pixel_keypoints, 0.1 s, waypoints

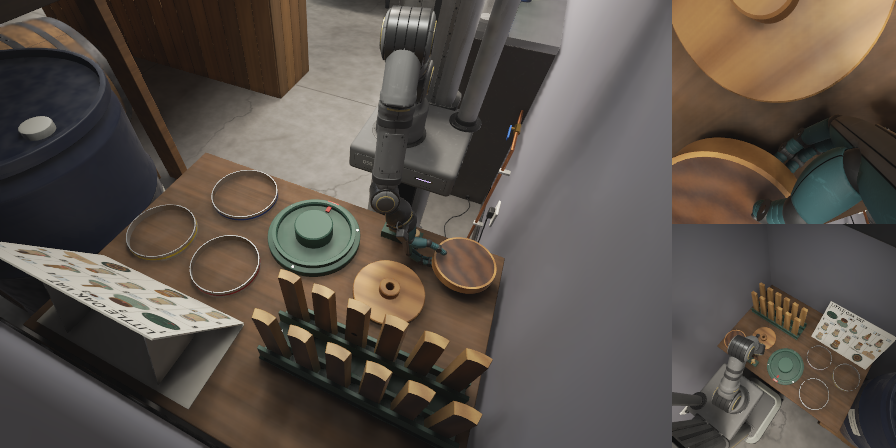R 247 79 880, 91 40 3, -26 54 80, 32, tips 12 17 105, 20 62 106, 5 62 105. Base. Camera 1557, 2 -63 -78

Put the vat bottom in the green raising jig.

R555517500603541508596551492t500509500i500491500m500491500 B500500500
